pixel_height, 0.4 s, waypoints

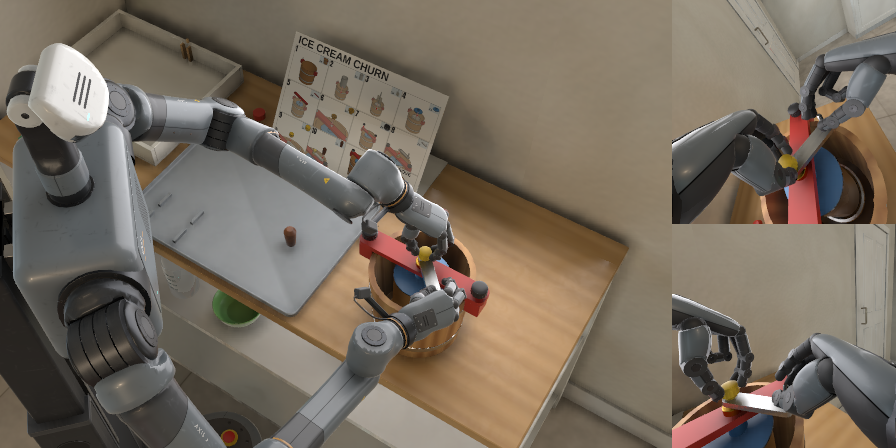R 166 1322 853, 22 59 78, 94 -35 1, 12, tips 16 33 123, 25 62 125, 6 62 125, -13 40 67. L 145 1314 935, 0 100 1, -99 0 17, 18, tips 17 -30 123, 25 -64 125, 6 -65 124, -13 -40 63. Base. Camera 1572, -2 79 61, 100 2 0

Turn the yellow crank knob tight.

R439288249500500500501t500500500i500500500m500499499r500500499 L423250253500601502485t500490498i500505499m500504499r500500496 B500500500
